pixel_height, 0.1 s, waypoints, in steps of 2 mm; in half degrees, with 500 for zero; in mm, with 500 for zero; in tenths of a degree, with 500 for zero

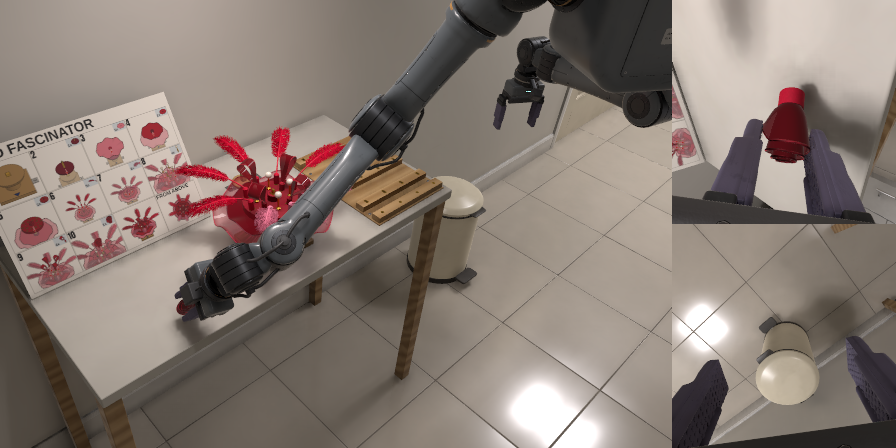R 544 814 1474, 0 100 0, -97 0 -23, 94. L -236 852 780, -54 78 31, 39 56 -73, 35. Base. Camera 1703, 3 63 77, 100 -5 0

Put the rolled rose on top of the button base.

R514121444 L188299427459544530499 B500500500
